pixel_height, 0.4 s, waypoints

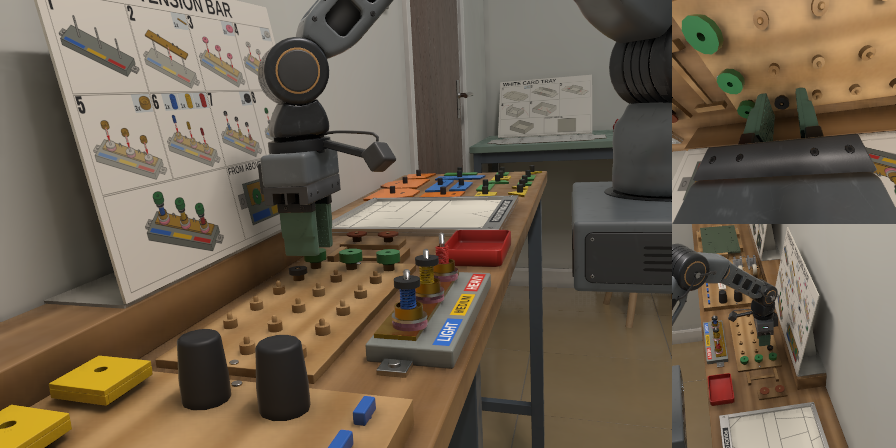R -43 153 693, 1 100 0, -37 0 -93, 30. Camera 202, -1 19 98, 100 8 0

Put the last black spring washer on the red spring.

R299242045501500501500
